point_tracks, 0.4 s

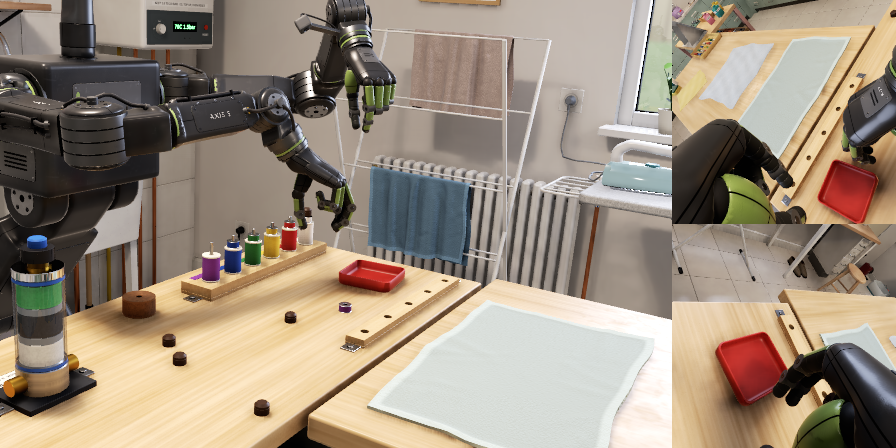R -28 -3 1364, -6 96 26, 99 2 16, 43, tips 15 18 125, 24 75 125, 7 76 125, -10 41 65, -22 39 60. L 46 -184 1420, -6 96 26, -50 -26 83, 8, tips 15 -30 125, 16 -64 126, 6 -43 74, -10 -40 66, -21 -39 59. Base. Camera 476, 6 -96 -26
0: (322.9, 154.1, 1.333)
1: (301.3, 221.0, 1.359)
2: (336.5, 221.7, 1.369)
3: (0.015, 0.018, 0.125)
4: (0.024, 0.075, 0.125)
5: (0.007, 0.076, 0.125)
6: (-0.010, 0.041, 0.065)
7: (-0.022, 0.039, 0.060)
10: (365.1, 55.4, 1.388)
11: (356.3, 121.1, 1.432)
12: (364.4, 123.4, 1.408)
13: (0.015, -0.030, 0.125)
14: (0.016, -0.064, 0.126)
15: (0.006, -0.043, 0.074)
16: (-0.010, -0.040, 0.066)
17: (-0.021, -0.039, 0.059)
base: (0.000, 0.000, 0.000)

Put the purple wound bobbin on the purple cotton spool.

0: (342.9, 187.9, 1.266)
1: (319.7, 257.7, 1.292)
2: (356.7, 258.2, 1.302)
6: (-0.010, 0.040, 0.066)
7: (-0.021, 0.039, 0.060)
10: (365.1, 55.4, 1.389)
11: (356.3, 121.1, 1.432)
12: (364.5, 123.4, 1.408)
14: (0.015, -0.064, 0.126)
